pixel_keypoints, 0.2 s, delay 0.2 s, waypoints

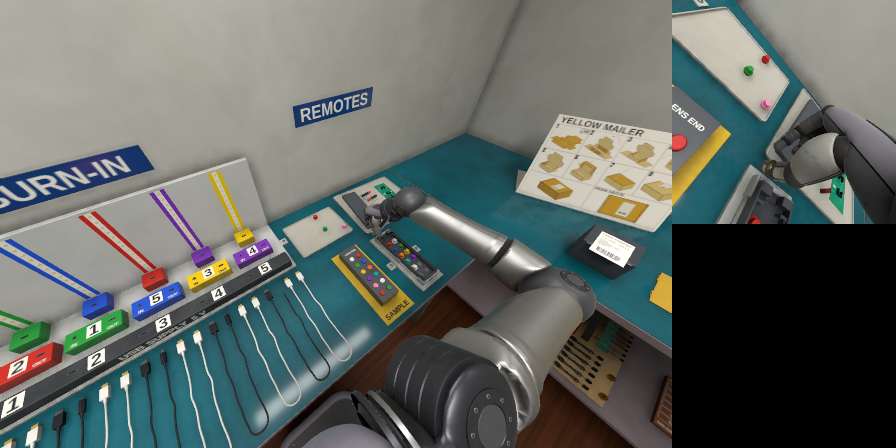R 109 16 698, 1 69 72, -51 -62 60, 7, tips 13 25 105, 13 53 106, 5 36 62, -8 34 55. Base. Head -36 47. Camera 591, 0 -68 -73

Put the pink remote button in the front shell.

R519448551517494550515489542t500500500i501500500m499500500r500500500 B500501500
